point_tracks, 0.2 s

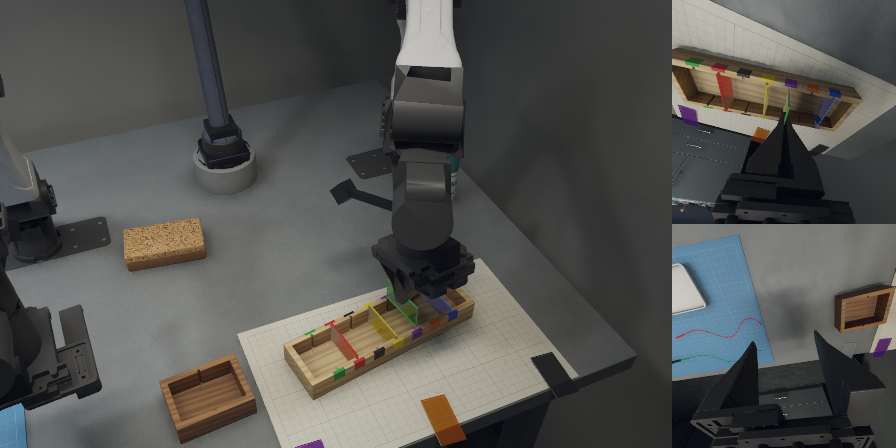R -295 149 650, 4 74 68, 90 -32 30, 75. L 79 86 805, 8 87 49, 85 -32 42, 1. Camera 656, 0 -75 -66
0: (-12.0, 292.9, 0.569)
1: (-15.1, 392.6, 0.636)
2: (84.7, 355.5, 0.664)
10: (395.8, 206.9, 0.747)
11: (406.5, 290.3, 0.809)
12: (392.6, 296.5, 0.801)

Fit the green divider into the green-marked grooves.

0: (-11.7, 292.8, 0.569)
1: (-14.8, 392.6, 0.636)
2: (84.9, 355.4, 0.664)
10: (387.6, 202.1, 0.735)
11: (399.1, 288.9, 0.795)
12: (385.5, 294.8, 0.786)
